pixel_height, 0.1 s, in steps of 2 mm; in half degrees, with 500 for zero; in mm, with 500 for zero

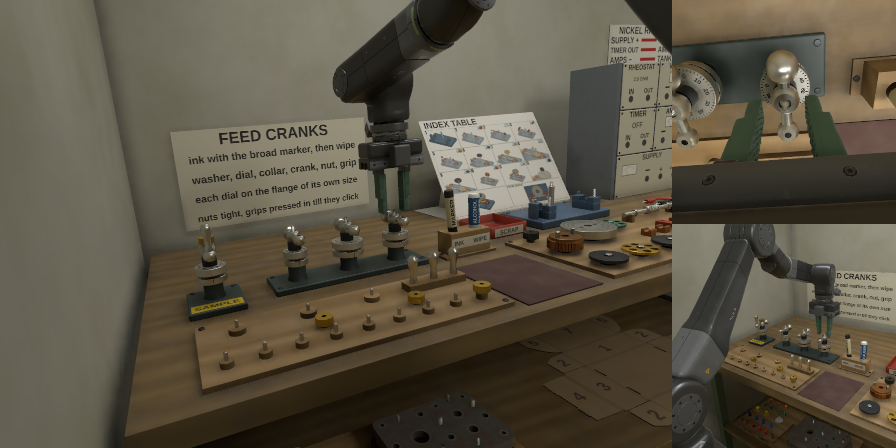R 96 153 777, 0 100 0, 93 0 37, 34. Camera 1129, -2 22 97, 100 8 0

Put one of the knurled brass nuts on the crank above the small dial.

R385201495500500500500
